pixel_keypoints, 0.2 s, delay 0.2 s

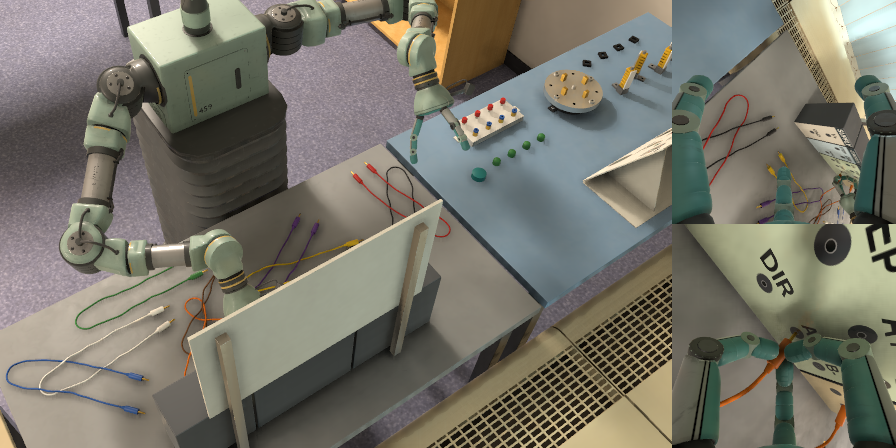R -160 273 1558, 36 91 19, -53 37 -76, 9, tips 0 -14 132, 8 5 131, -11 7 132. L 263 -181 1689, 32 94 15, 35 2 -94, 142, tips 0 82 147, 71 -41 147, -71 -41 147. Base. Camera 2317, 3 -61 -79

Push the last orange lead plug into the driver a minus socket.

R405613500429683497424690501t500507495i500500501m507491492 L594313500 B500500500
